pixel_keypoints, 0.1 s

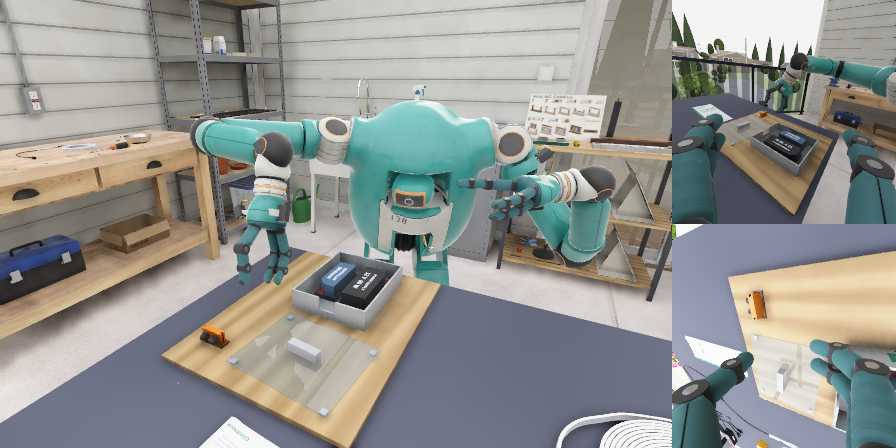R -139 95 697, -10 99 -7, 47 11 88, 62, tips 0 -43 145, 12 36 147, -12 37 147. L 280 -55 736, -99 11 -6, -10 -42 90, 126, tips 0 75 145, 12 -74 147, -12 -74 147. Camera 454, 0 -93 -37

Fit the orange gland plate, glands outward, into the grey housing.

R404496437385601469415590462t500503500i500496500m500495500 L700447500
